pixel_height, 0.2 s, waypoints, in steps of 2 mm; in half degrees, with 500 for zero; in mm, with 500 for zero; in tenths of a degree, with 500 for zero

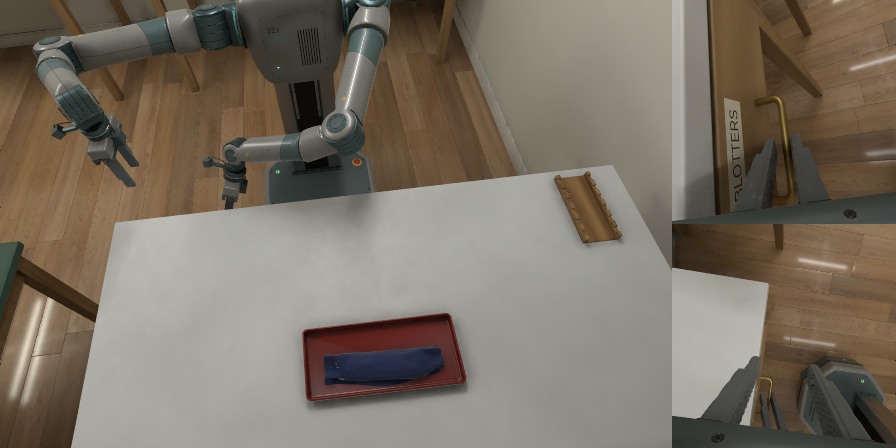R -628 913 727, 0 100 0, -11 0 99, 61. L -430 1177 727, -32 87 -38, -10 37 92, 20. Base. Camera 1934, -5 86 51, 100 6 0

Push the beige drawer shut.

R131172510 L226219378500500500504 B500500500
